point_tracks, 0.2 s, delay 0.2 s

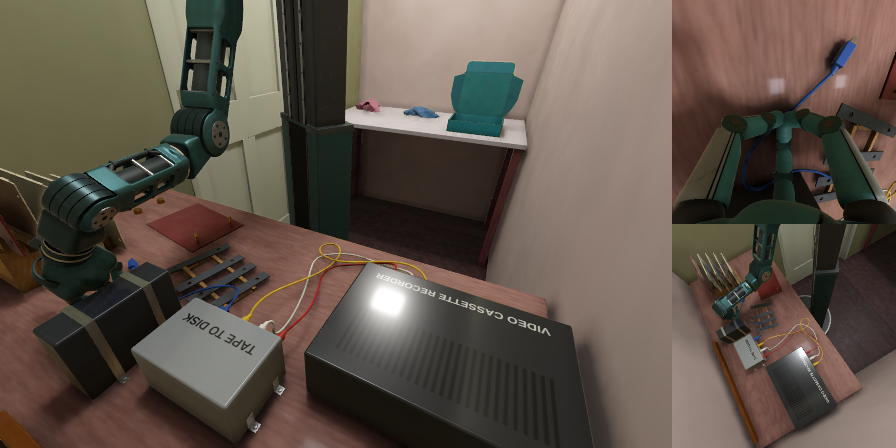R -417 140 577, -3 61 79, 84 -41 35, 0, tips 0 -8 150, 6 3 149, -7 4 150. Base. Camera 438, 1 -85 -52
0: (75.4, 265.3, 0.481)
1: (110.3, 299.1, 0.573)
2: (121.8, 293.9, 0.580)
3: (0.000, -0.008, 0.150)
4: (0.006, 0.003, 0.149)
5: (-0.007, 0.004, 0.150)
base: (0.000, 0.000, 0.000)

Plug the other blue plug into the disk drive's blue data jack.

0: (63.5, 275.9, 0.457)
1: (103.0, 311.8, 0.546)
2: (115.1, 306.9, 0.552)
3: (0.000, -0.009, 0.151)
4: (0.006, 0.003, 0.150)
5: (-0.006, 0.004, 0.150)
base: (0.000, 0.000, -0.001)
